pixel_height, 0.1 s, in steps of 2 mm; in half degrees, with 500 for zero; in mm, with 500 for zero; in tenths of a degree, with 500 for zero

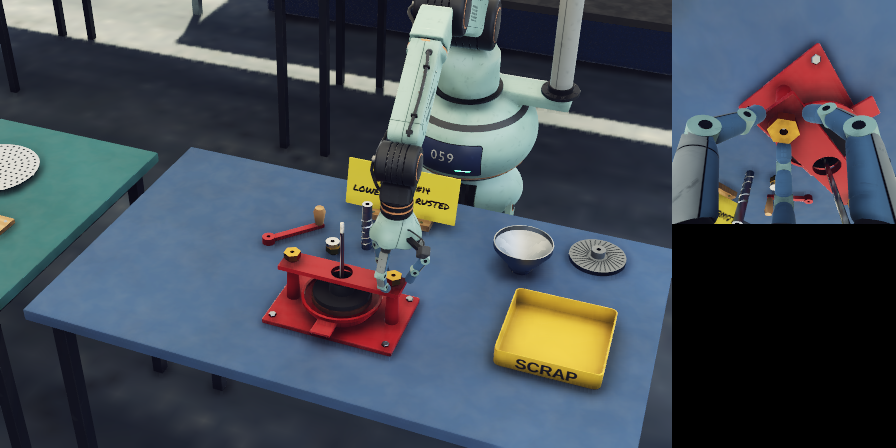R 109 1145 1477, 0 100 1, -100 0 -1, 44, tips 0 -30 147, 26 15 147, -26 15 147. Base. Camera 2047, 0 57 82, 100 0 0

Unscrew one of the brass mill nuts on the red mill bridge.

R392276451500554500501t500500500i500500500m501501500 B500500500
